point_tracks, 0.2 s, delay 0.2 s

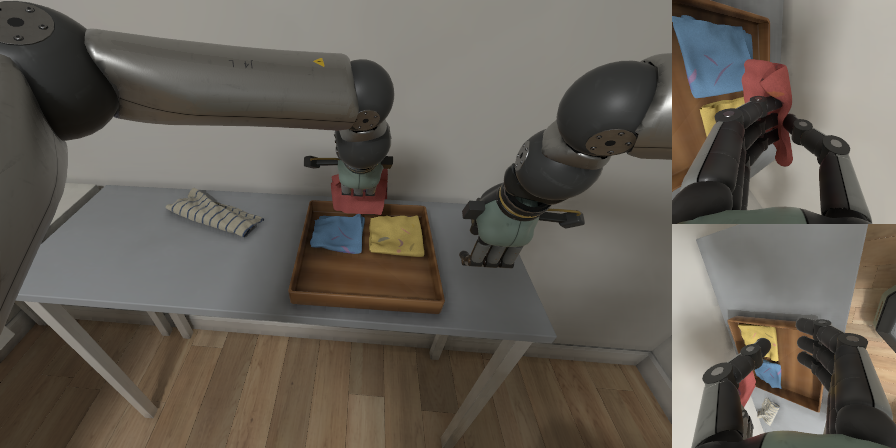R 243 30 560, 4 40 91, -8 91 -40, 30, tips 0 -25 145, 23 22 147, 0 23 147, -23 23 147. L 48 -101 673, 5 5 100, 7 -100 5, 1, tips 0 7 143, 23 -10 146, 0 -11 147, -23 -8 147. Base. Camera 553, 0 -76 -66
0: (508.5, 209.7, 0.450)
1: (476.0, 227.0, 0.570)
2: (478.8, 254.6, 0.550)
3: (0.000, -0.025, 0.145)
4: (0.023, 0.022, 0.147)
5: (0.000, 0.023, 0.147)
6: (-0.023, 0.023, 0.147)
10: (359.6, 159.5, 0.553)
11: (358.6, 169.1, 0.674)
12: (357.9, 178.9, 0.673)
13: (0.000, 0.007, 0.143)
14: (0.023, -0.010, 0.146)
15: (0.000, -0.011, 0.147)
16: (-0.023, -0.008, 0.147)
base: (0.000, 0.000, 0.000)

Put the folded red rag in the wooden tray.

0: (508.5, 209.7, 0.450)
1: (476.0, 226.9, 0.570)
2: (478.9, 254.8, 0.549)
5: (0.000, 0.024, 0.147)
10: (370.2, 153.3, 0.601)
11: (367.6, 163.2, 0.721)
12: (367.0, 172.2, 0.720)
13: (0.000, -0.001, 0.140)
14: (0.023, -0.008, 0.146)
15: (0.000, -0.002, 0.144)
